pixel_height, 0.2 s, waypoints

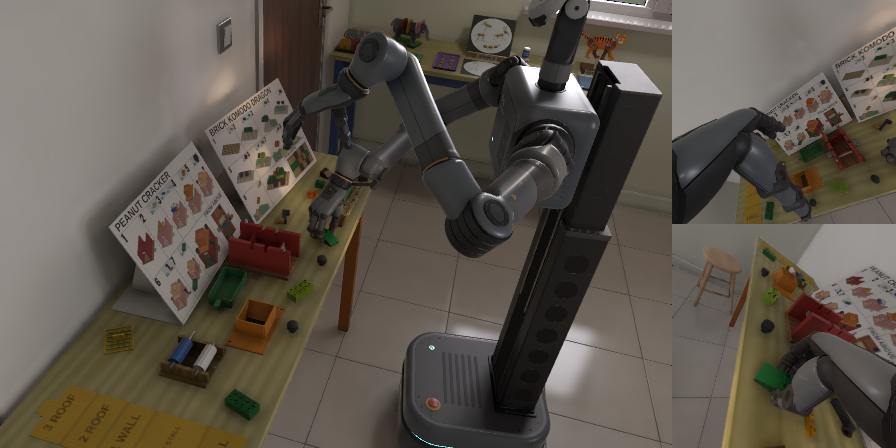R 39 957 1267, -1 100 0, -69 0 -72, 26, tips 17 27 123, 26 70 124, 6 69 124, -13 40 62. L 4 554 1046, 0 100 0, 99 0 -12, 96, tips 17 13 122, 29 -106 123, 6 -107 125, -18 -107 121. Camera 977, 4 59 81, 100 -7 0

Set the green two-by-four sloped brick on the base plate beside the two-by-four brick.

R325232020500500500485t503527490i499487496m500486495r500500497 L318139423
